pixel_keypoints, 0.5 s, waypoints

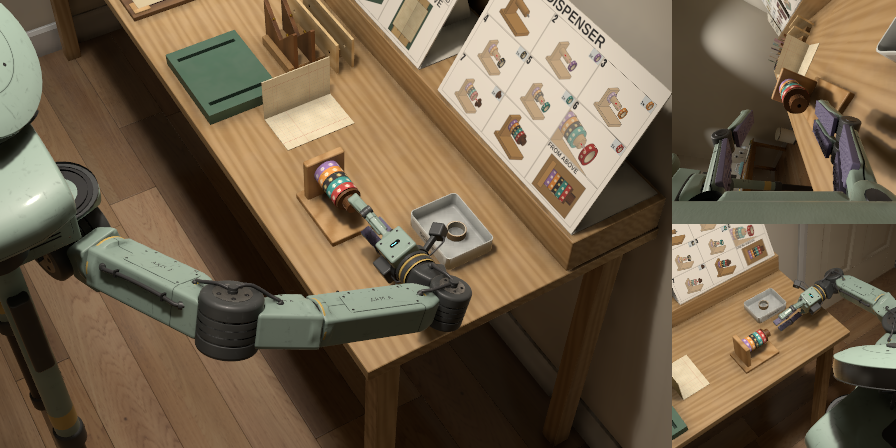R 52 -13 1930, -50 -56 66, 38 54 75, 77. Base. Camera 1571, -1 -65 -76

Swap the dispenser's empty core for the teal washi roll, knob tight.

R562526474508461486548499481 B500500500
